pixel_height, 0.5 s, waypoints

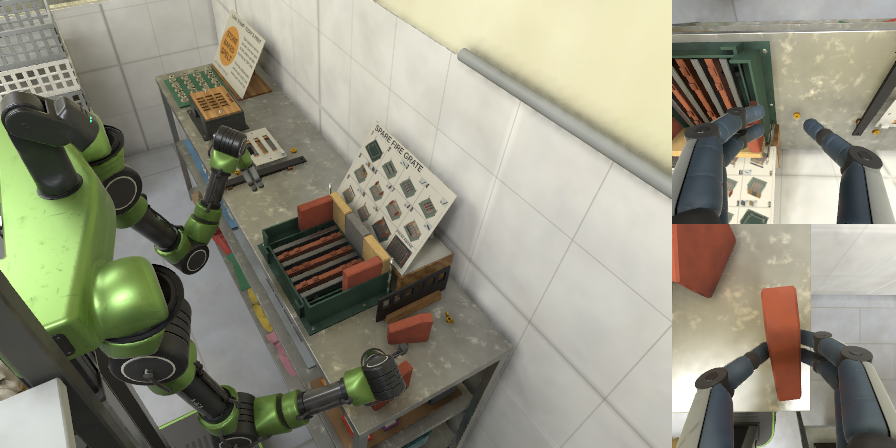R 153 1164 588, 37 91 18, 55 -6 -83, 24, tips 0 -21 145, 12 21 146, -12 21 147. L -252 1001 1187, 27 96 11, -38 0 92, 43, tips 0 30 145, 12 -29 146, -12 -29 146. Base. Camera 1247, 1 71 70, 100 -1 0

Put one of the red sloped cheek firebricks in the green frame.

R385353163500500501485t500520492i500482494m500482494 L254179246500500500499t500499500i500501500m500500500 B500500500
